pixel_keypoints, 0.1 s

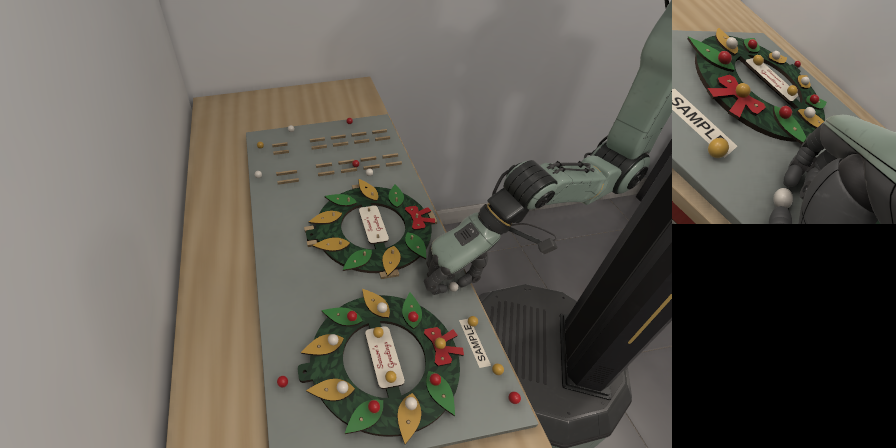R 239 132 918, 1 70 72, -95 23 -21, 13, tips 22 34 129, 23 79 130, 8 52 90, -14 48 80. Base. Camera 1636, -3 -69 -72

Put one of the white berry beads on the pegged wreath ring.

R623540505618593504607598505t500500500i500500500m499500500r500500500
